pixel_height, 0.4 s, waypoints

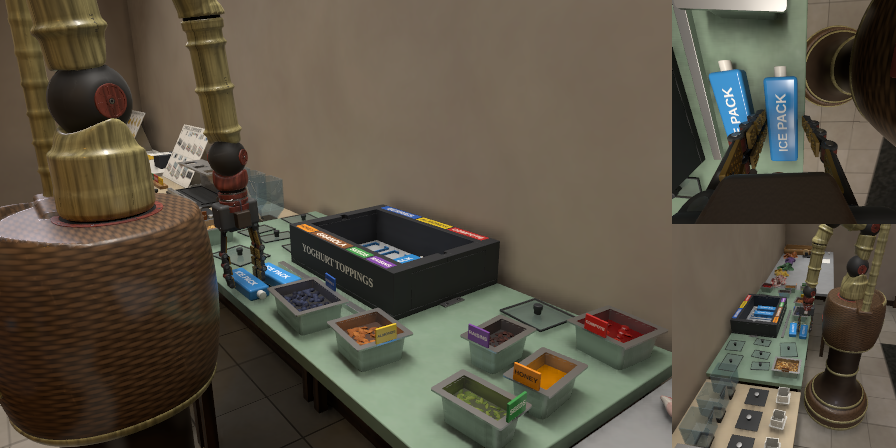R -227 454 1105, 5 100 2, -83 5 -56, 58. Base. Camera 491, -1 29 96, 100 3 0

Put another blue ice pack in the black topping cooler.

R244274037500500500478 B500500500
